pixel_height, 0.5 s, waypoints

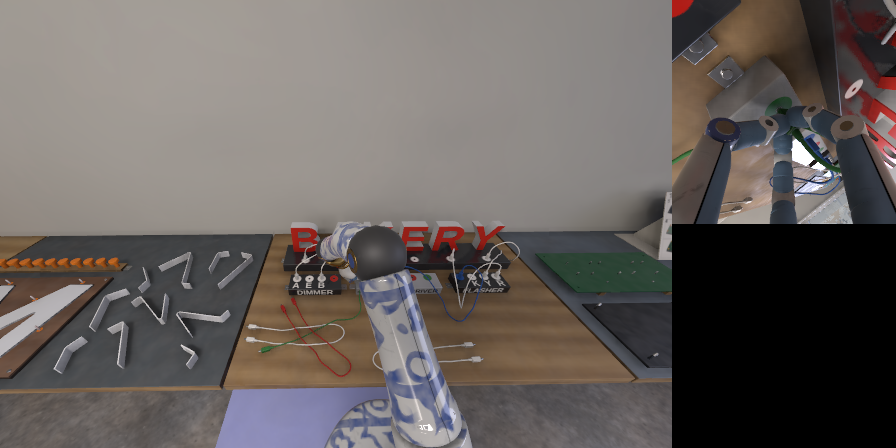R 102 657 591, 50 80 32, 70 -59 40, 1, tips 0 -3 141, 11 5 145, -11 5 145. Base. Camera 716, 0 58 82, 100 0 0

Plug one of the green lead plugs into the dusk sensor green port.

R361275054499500500508t500509494i476488483m524487483 B500501500
